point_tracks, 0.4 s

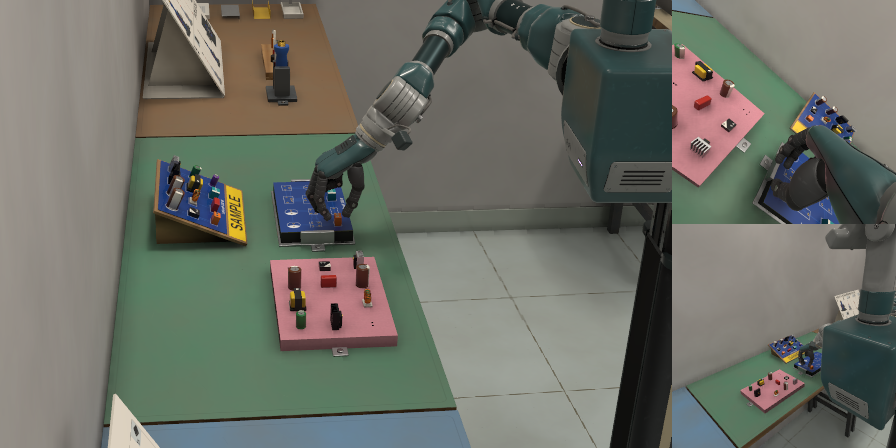R 0 -23 1978, -5 89 46, -98 4 -19, 21, tips 14 29 124, 24 64 125, 6 65 125, -10 41 58, -22 40 53. Base. Camera 954, 3 -89 -46
0: (338.8, 147.5, 1.923)
1: (346.5, 209.5, 1.982)
2: (323.9, 210.4, 1.974)
3: (0.014, 0.029, 0.124)
4: (0.024, 0.064, 0.125)
5: (0.006, 0.065, 0.125)
6: (-0.010, 0.041, 0.058)
7: (-0.022, 0.040, 0.053)
base: (0.000, 0.000, 0.000)

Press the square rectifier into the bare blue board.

0: (328.6, 168.3, 1.836)
1: (340.3, 232.5, 1.894)
2: (312.3, 233.4, 1.888)
3: (0.015, 0.025, 0.125)
4: (0.024, 0.068, 0.125)
5: (0.006, 0.068, 0.125)
6: (-0.010, 0.040, 0.065)
7: (-0.021, 0.040, 0.058)
